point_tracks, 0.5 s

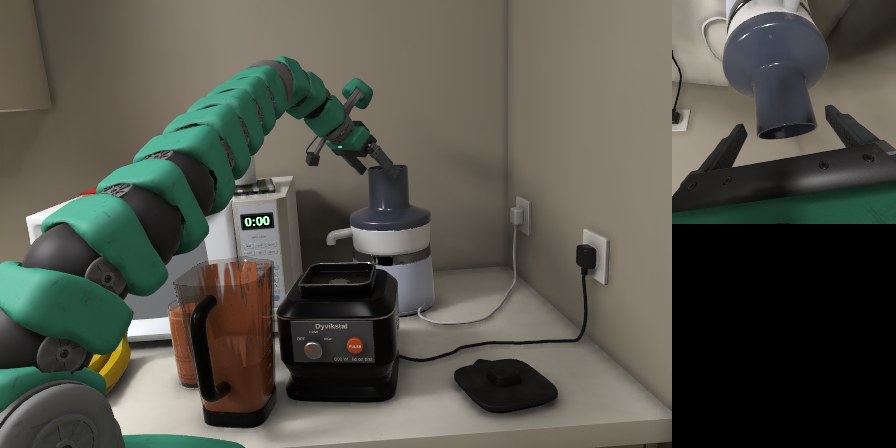R 90 -120 1199, 63 59 51, -54 -15 83, 110. Camera 477, -7 -97 -22
0: (341.8, 132.9, 1.138)
1: (393.5, 171.2, 1.145)
2: (358.6, 167.5, 1.253)

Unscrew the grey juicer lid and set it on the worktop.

0: (354.7, 147.8, 1.162)
1: (405.3, 185.2, 1.169)
2: (369.9, 180.5, 1.277)
